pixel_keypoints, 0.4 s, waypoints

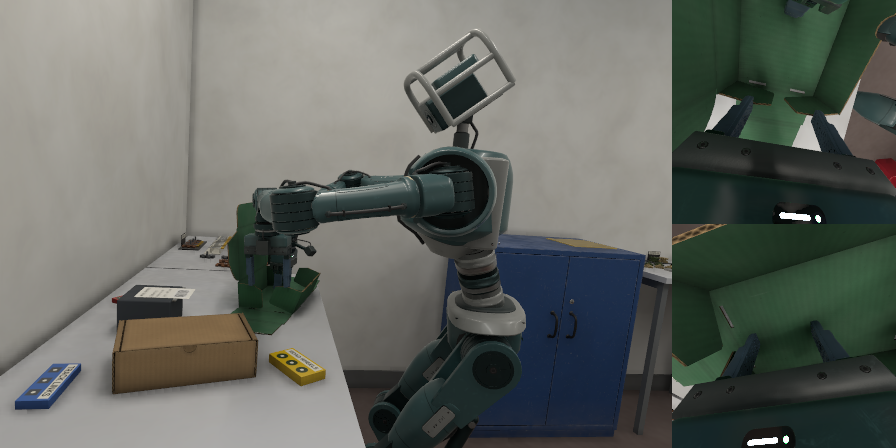R -158 196 1267, -8 99 12, -20 11 -97, 72. L -172 147 1102, 0 99 13, 98 2 -17, 82. Base. Camera 379, 8 -99 -12

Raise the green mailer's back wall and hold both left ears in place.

R448546503450599506439612500 L431523504444594506417589502 B500500500
